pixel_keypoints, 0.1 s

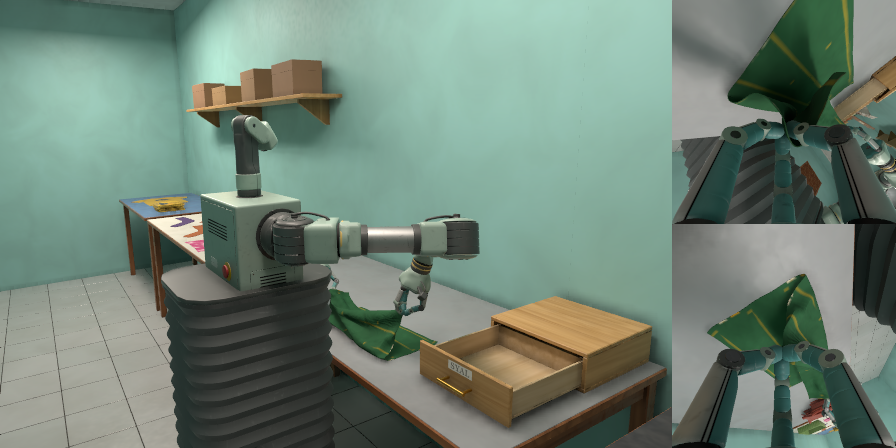R 203 262 1496, -26 88 40, -87 -40 30, 0, tips 0 -8 143, 6 1 141, -9 2 142. L -26 257 1790, 39 78 -49, 92 -27 29, 0, tips 0 9 143, 6 -5 142, -4 -4 142. Base. Camera 691, -3 -98 -20

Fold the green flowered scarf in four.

R585586514578640509564630514t500523484i472486474m531485473 L484565506501604509489610505t500477483i472517474m527517473
